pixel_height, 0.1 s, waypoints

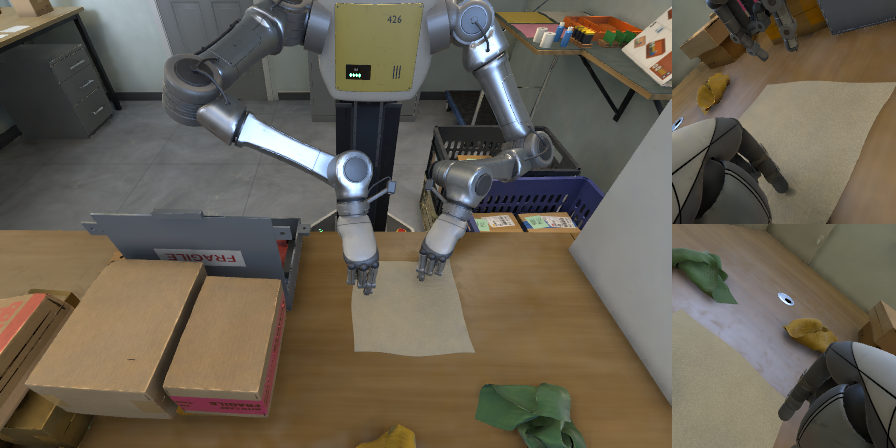R 55 594 450, 2 100 -2, 12 -3 -99, 22, tips 14 24 134, 17 77 136, 6 47 80, -11 44 71. L 219 666 538, 0 100 0, 56 1 83, 31, tips 13 -17 134, 16 -82 136, 7 -47 80, -11 -44 72. Base. Camera 682, -1 69 72, 100 1 0

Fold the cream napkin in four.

R363278083502501501501t500500500i499501500m500500499r500500500 L426267014500500499499t500500499i500500499m500500500r500500500 B500500500
